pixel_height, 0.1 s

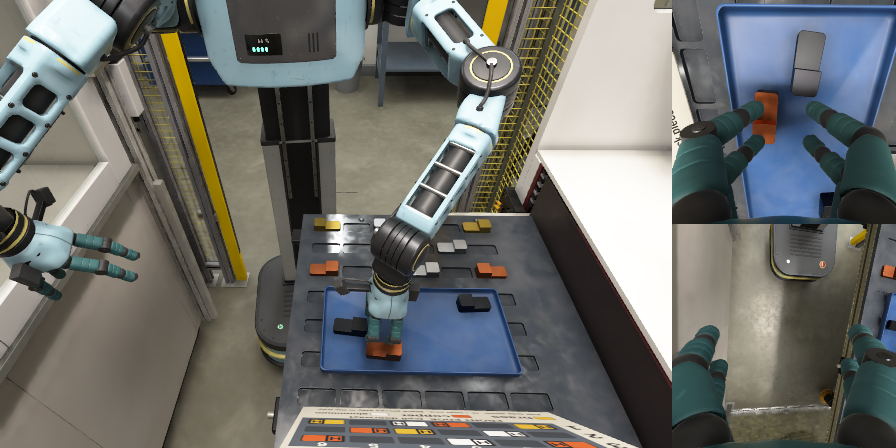R -395 487 388, 19 94 29, 97 -23 10, 112, tips 19 -66 131, 19 66 131, -19 66 131, -19 -66 131. L 72 641 387, -7 100 2, 3 -2 100, 36, tips 19 27 131, 19 -26 131, -19 -27 131, -19 27 131. Base. Camera 721, -1 70 71, 100 1 0

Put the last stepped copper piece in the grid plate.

R091273234500500500500t500500500i500500500m500500500r500500500 L378337071498500500501t500500500i500499500m500500500r500500500 B500500500
